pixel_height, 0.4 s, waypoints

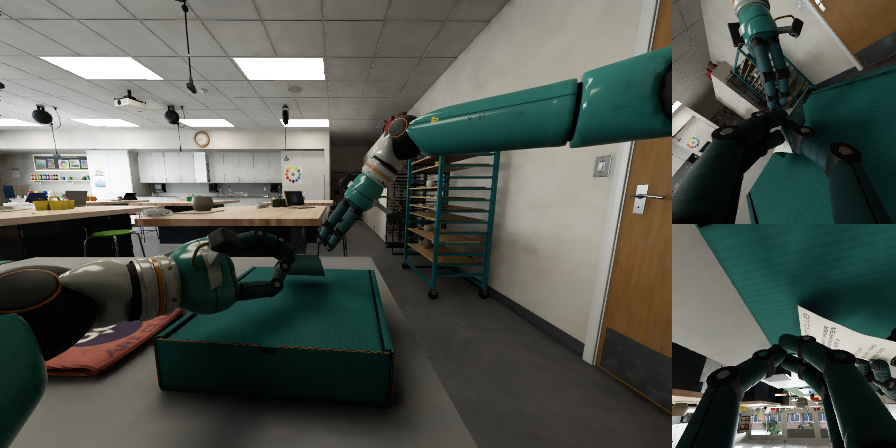R -16 96 437, -58 80 14, -24 0 -97, 0, tips 0 -6 145, 12 3 146, -12 3 146. L -80 100 337, 62 4 78, 47 78 -42, 0, tips 0 5 144, 12 -4 146, -12 -5 145. Base. Head -3 8. Camera 241, 0 14 99, 100 0 0

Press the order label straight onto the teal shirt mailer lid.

R319243140499483497500t500502500i500499499m500499499 L283258139500500500501t500491495i500507497m500507496 B500500500
